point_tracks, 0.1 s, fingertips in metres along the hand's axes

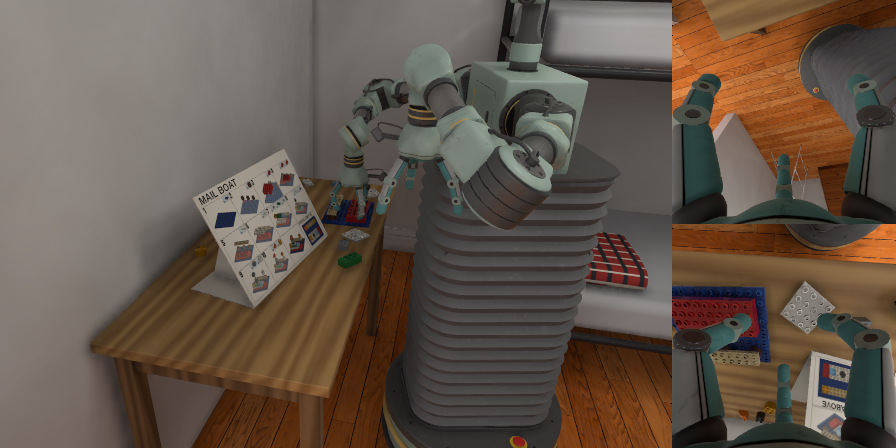R 55 -50 1519, 2 85 52, -64 41 -65, 83, tips 0 -50 146, 43 25 146, -43 25 147. L 155 -48 937, -2 90 44, -2 -44 90, 142, tips 0 82 147, 71 -41 147, -71 -41 147. Base. Camera 714, 2 -90 -44
0: (352.6, 172.3, 1.457)
1: (362.6, 200.8, 1.553)
2: (342.2, 213.5, 1.485)
3 thumb: (0.000, -0.050, 0.146)
4 index: (0.043, 0.025, 0.146)
5 middle: (-0.043, 0.025, 0.147)
10: (421.2, 137.7, 0.884)
11: (408.5, 182.8, 1.009)
12: (422.9, 216.2, 0.864)
13 thumb: (0.000, 0.082, 0.147)
14 index: (0.071, -0.041, 0.147)
15 middle: (-0.071, -0.041, 0.147)
base: (0.000, 0.000, 0.000)

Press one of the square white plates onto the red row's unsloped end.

0: (356.2, 179.4, 1.445)
1: (367.4, 209.6, 1.533)
2: (344.2, 220.8, 1.471)
